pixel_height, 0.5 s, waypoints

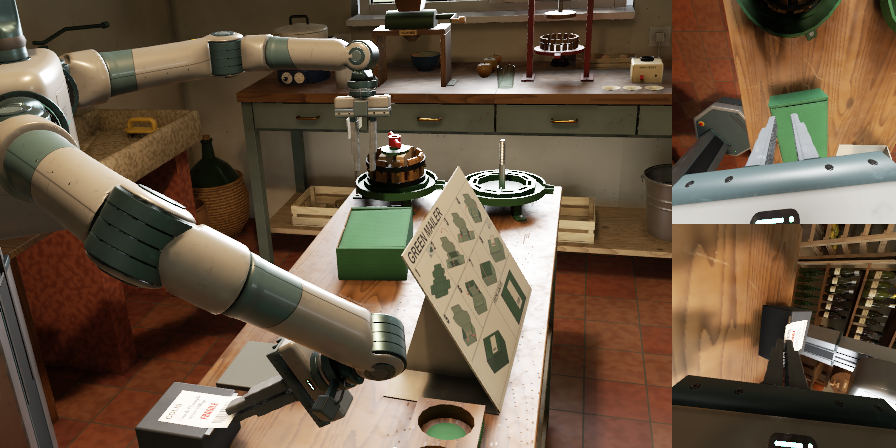R -191 662 892, -81 53 26, -50 -85 16, 3. L 29 565 1688, -3 98 -17, 99 0 -17, 26. Base. Camera 747, -3 39 92, 100 7 0

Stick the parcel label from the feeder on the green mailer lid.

R236395109499500499497 L364165182 B500500500
